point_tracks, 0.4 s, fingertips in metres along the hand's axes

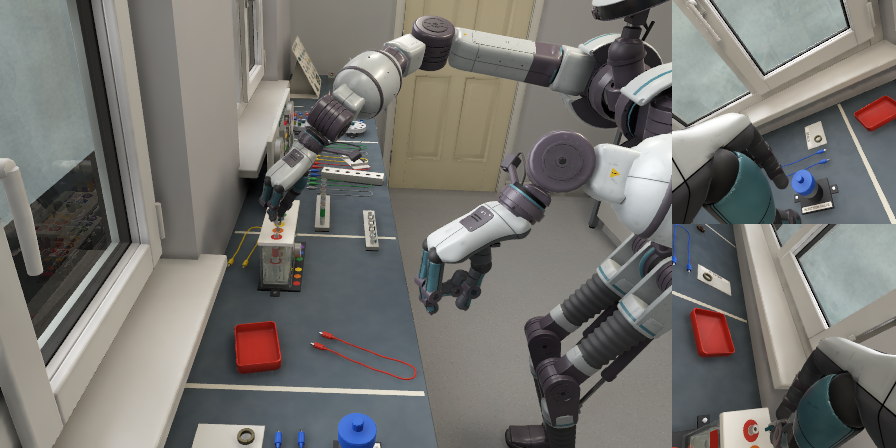R -140 -28 1235, -30 75 59, -64 29 -71, 0, tips 21 44 153, 24 71 155, 9 55 83. L 169 116 787, -4 88 47, 96 -9 26, 15, tips 22 -34 153, 23 -83 155, 9 -54 93. Base. Camera 777, 4 -88 -48
0: (288.7, 170.0, 1.165)
1: (278.9, 210.0, 1.242)
2: (272.7, 212.3, 1.228)
3 thumb: (0.021, 0.044, 0.153)
4 index: (0.024, 0.071, 0.155)
5 middle: (0.009, 0.055, 0.083)
10: (459.8, 230.1, 0.730)
11: (457.8, 298.4, 0.791)
12: (437.0, 301.5, 0.782)
13 thumb: (0.022, -0.034, 0.153)
14 index: (0.023, -0.083, 0.155)
15 middle: (0.009, -0.054, 0.093)
base: (0.000, 0.000, 0.000)

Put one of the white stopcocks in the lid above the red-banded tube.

0: (289.5, 171.3, 1.166)
1: (279.1, 211.3, 1.243)
2: (272.9, 213.5, 1.229)
3 thumb: (0.022, 0.049, 0.152)
4 index: (0.025, 0.066, 0.153)
5 middle: (0.009, 0.055, 0.084)
10: (460.0, 229.5, 0.730)
11: (457.8, 297.8, 0.791)
12: (437.2, 300.9, 0.782)
13 thumb: (0.021, -0.033, 0.153)
